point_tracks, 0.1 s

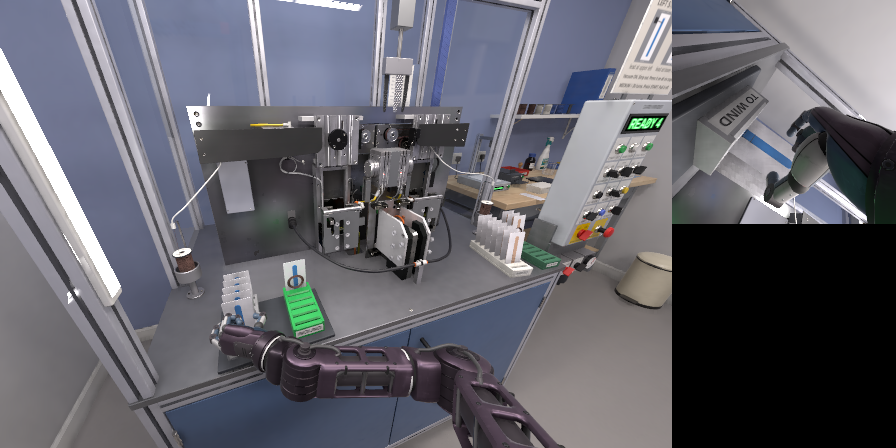R -205 200 504, -35 -33 88, -94 16 -31, 36, tips 13 6 94, 13 72 95, 5 37 62, -8 33 55, -18 33 50. Base. Head -20 26. Camera 497, 0 -90 -44
0: (237.8, 366.0, 0.399)
1: (252.0, 313.7, 0.513)
2: (224.1, 321.0, 0.495)
3: (0.013, 0.006, 0.094)
4: (0.013, 0.072, 0.095)
5: (0.005, 0.037, 0.062)
6: (-0.008, 0.033, 0.055)
7: (-0.018, 0.033, 0.050)
base: (0.000, 0.000, 0.000)
head: (-0.350, 0.449)

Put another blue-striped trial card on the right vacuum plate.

0: (238.6, 362.5, 0.405)
1: (252.1, 311.6, 0.518)
2: (224.4, 319.0, 0.500)
3: (0.013, 0.007, 0.094)
